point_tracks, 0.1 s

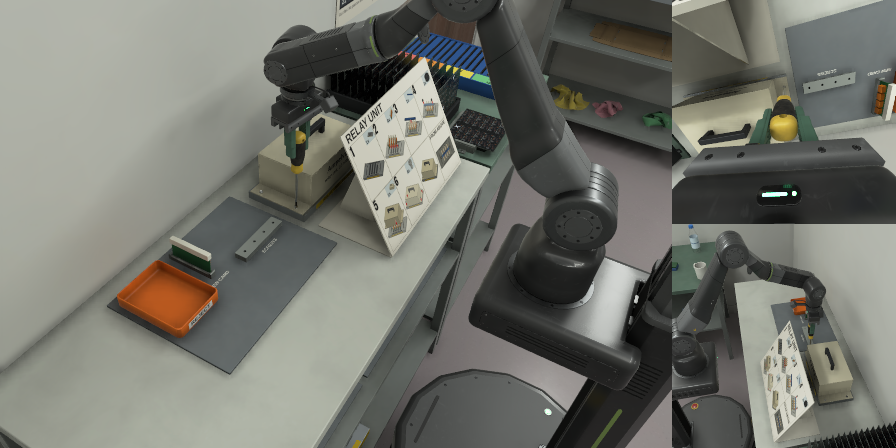R -83 -163 1262, -5 74 68, -60 52 -61, 31. Base. Camera 934, 5 -74 -68
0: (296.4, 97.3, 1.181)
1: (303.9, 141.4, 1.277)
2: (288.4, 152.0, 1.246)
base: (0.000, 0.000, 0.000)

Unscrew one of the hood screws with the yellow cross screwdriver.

0: (296.3, 96.0, 1.178)
1: (304.3, 142.7, 1.268)
2: (287.7, 148.6, 1.249)
